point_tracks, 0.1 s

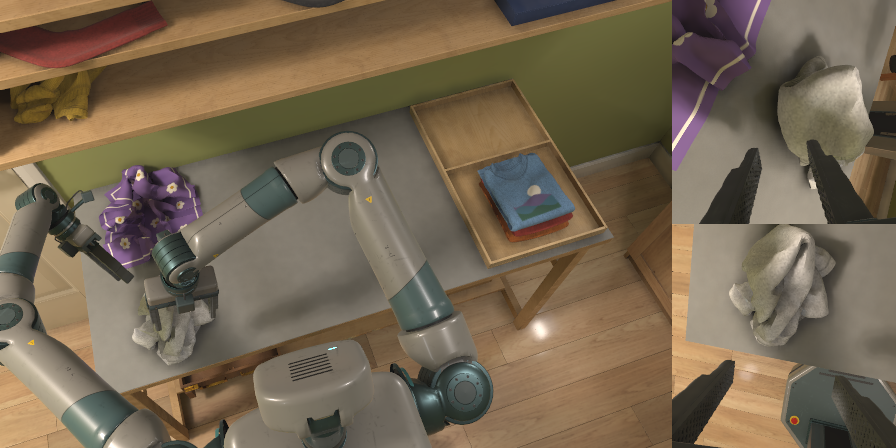R -316 196 1239, -16 53 83, 93 -19 30, 101. L -521 126 1440, 55 67 50, 65 3 -76, 48. Base. Camera 2191, -1 -49 -87
0: (181.3, 291.5, 1.139)
1: (154.9, 323.1, 1.220)
2: (213.0, 309.6, 1.257)
10: (84.2, 242.6, 1.380)
11: (126.9, 276.1, 1.414)
12: (116.4, 273.3, 1.465)
base: (0.000, 0.000, 0.000)

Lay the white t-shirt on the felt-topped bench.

0: (177.9, 292.7, 1.139)
1: (152.2, 324.2, 1.221)
2: (210.4, 310.5, 1.257)
10: (81.9, 243.8, 1.381)
11: (124.8, 277.1, 1.415)
12: (114.6, 274.3, 1.466)
base: (0.000, 0.043, -0.001)
